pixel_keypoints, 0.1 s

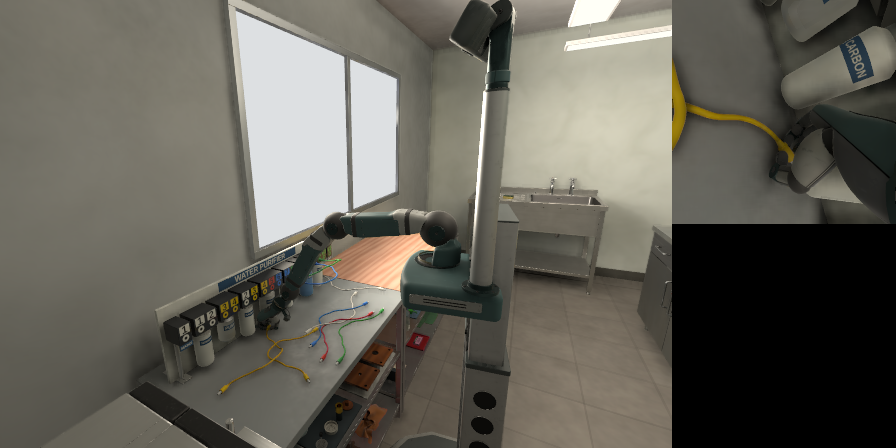R -289 457 1368, 4 85 52, -100 3 2, 1, tips 18 35 104, 18 59 106, 6 43 72. Base. Camera 768, -4 -97 -25

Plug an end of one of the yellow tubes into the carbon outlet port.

R428627500434656501431656501t501508497i501493497m500500497 B500500500
